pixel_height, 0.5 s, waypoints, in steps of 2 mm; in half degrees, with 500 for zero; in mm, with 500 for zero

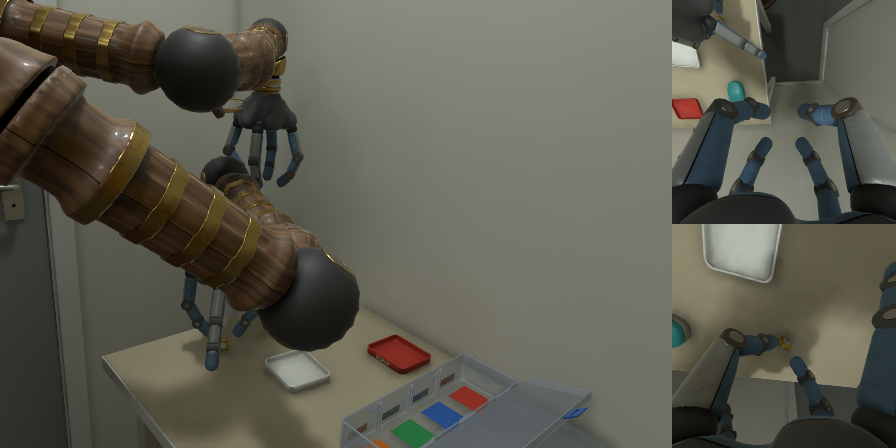R -172 518 916, 0 100 1, -100 0 -6, 33, tips 0 -26 178, 146 0 157, 0 26 179, -146 0 157. L -137 288 1167, -1 100 1, -99 -1 12, 60, tips 0 40 179, 40 0 178, 0 -40 179, -39 0 179. Camera 1366, 2 31 95, 100 -7 0

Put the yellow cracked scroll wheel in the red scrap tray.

R222338412500500500501i500500500m500500500r500500500 L262176539t500500500i500500500m500500500r500500500
